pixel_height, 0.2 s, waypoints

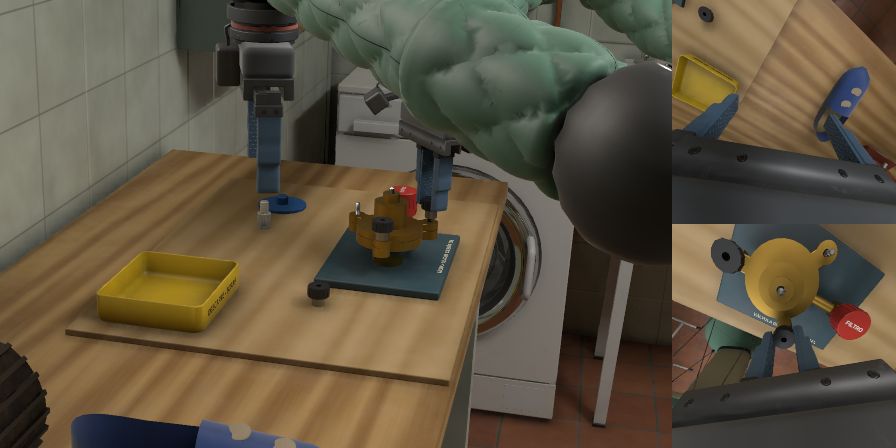R 142 447 1390, 0 100 0, -47 0 88, 25. L -60 306 1046, 0 100 0, 14 0 -99, 110. Camera 553, 1 33 94, 100 -4 0

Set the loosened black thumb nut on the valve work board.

R432186121500525500490 L262161247500500500500
